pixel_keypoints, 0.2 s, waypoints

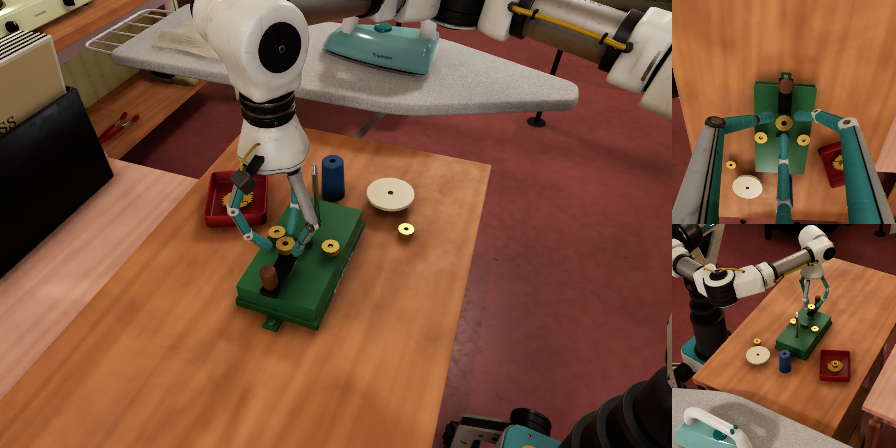R -72 22 664, 1 71 70, -69 -51 52, 34, tips 0 -23 199, 21 12 200, -20 11 200. Camera 598, -1 -71 -70

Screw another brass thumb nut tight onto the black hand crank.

R441425503465529515433517490t500501500i500500500m500500500
